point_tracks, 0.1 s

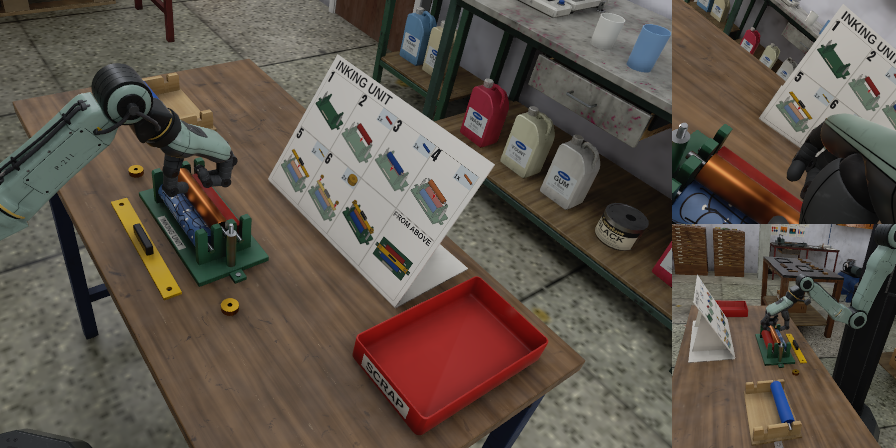R -247 -64 1064, -13 75 65, 82 -30 50, 27, tips 22 24 129, 22 88 130, 8 52 90, -14 48 79. Camera 776, 12 -75 -66
0: (197.6, 132.2, 0.986)
1: (187.3, 191.5, 1.053)
2: (211.3, 184.6, 1.076)
3: (0.022, 0.024, 0.129)
4: (0.022, 0.088, 0.130)
5: (0.008, 0.052, 0.090)
6: (-0.014, 0.048, 0.079)

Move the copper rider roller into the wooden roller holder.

0: (197.8, 136.3, 0.991)
1: (187.5, 195.0, 1.058)
2: (211.5, 188.0, 1.081)
5: (0.008, 0.052, 0.089)
6: (-0.014, 0.048, 0.080)
